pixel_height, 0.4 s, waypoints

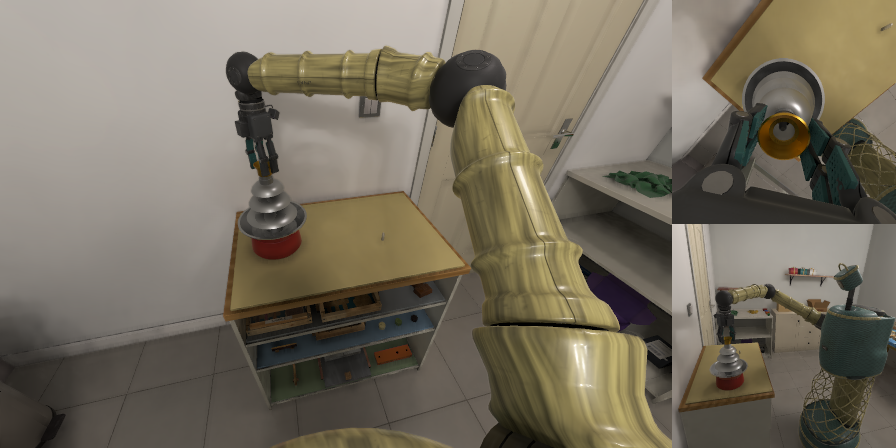R -210 316 696, 1 100 1, 66 0 -75, 55. Base. Camera 629, 0 61 79, 100 0 0

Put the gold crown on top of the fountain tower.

R263164313499500501529 B500500500
